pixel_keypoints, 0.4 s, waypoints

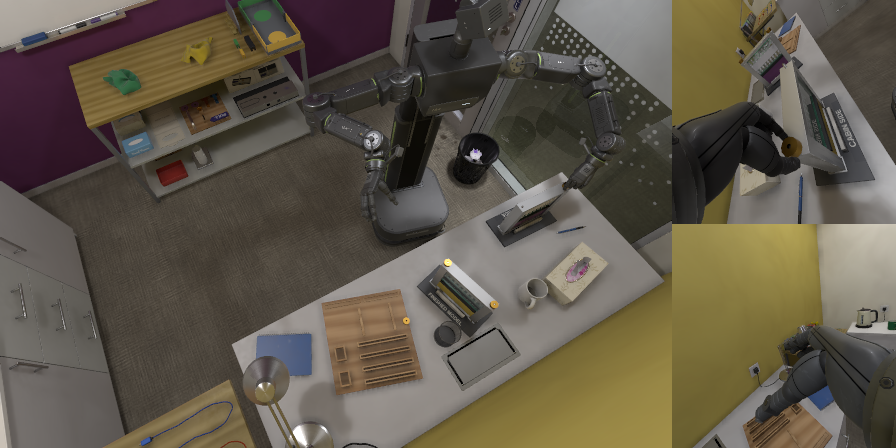R 140 -41 1121, 46 87 16, -72 47 -51, 81, tips 13 -10 103, 18 89 104, 3 90 105, -11 90 102, -24 88 86. L 898 -152 1499, 3 42 91, 69 -67 29, 16, tips 12 -19 105, 12 -59 106, 6 -37 55, -8 -35 49, -19 -34 44. Base. Camera 2291, -2 -43 -90

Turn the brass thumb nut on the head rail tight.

R529423500 L746414501726432504730448497t500502500i500497500m499500507r500501505l501502503
